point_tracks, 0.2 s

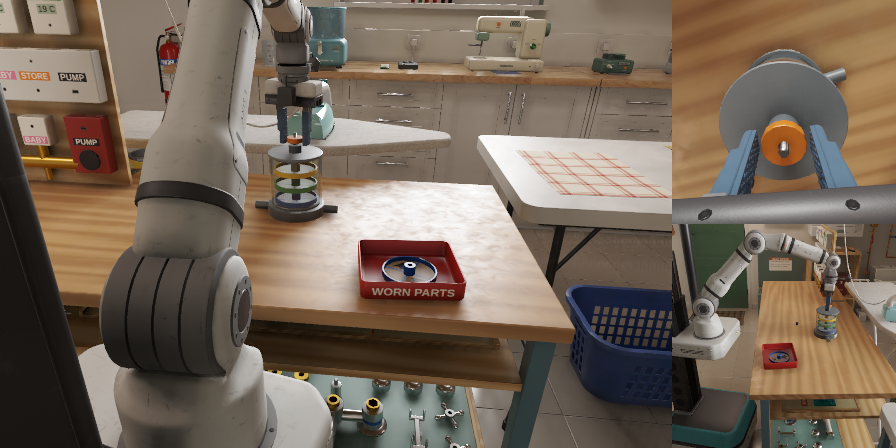R -88 -184 1000, -2 90 43, 94 16 -30, 42. Base. Camera 431, 2 -90 -43
0: (292.6, 79.8, 0.949)
1: (280.9, 136.1, 1.010)
2: (307.2, 139.0, 0.991)
base: (0.000, 0.000, 0.000)

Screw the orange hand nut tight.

0: (292.4, 80.4, 0.949)
1: (289.2, 137.5, 1.004)
2: (298.5, 138.6, 0.997)
